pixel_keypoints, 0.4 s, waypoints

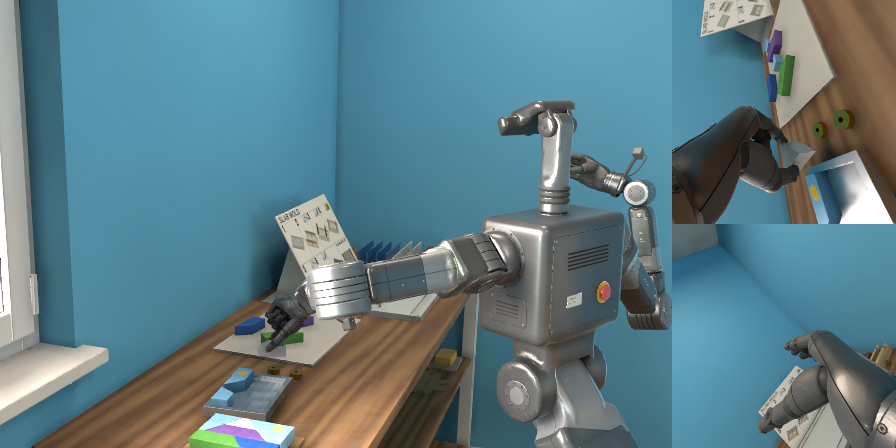R 590 -163 2109, -99 -10 -2, 3 -48 88, 96, tips 15 -12 123, 21 106 124, 4 106 125, -13 107 122, -28 104 102. L -146 269 1792, -64 75 16, 1 21 -98, 19, tips 15 -23 124, 15 -69 125, 7 -45 63, -10 -42 56, -22 -42 51. Base. Camera 736, 2 -98 -21

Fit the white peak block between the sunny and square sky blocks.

R763414500 L452618495423689478419684468t501485497i502514497m500500500r500500500l501501501 B500500500
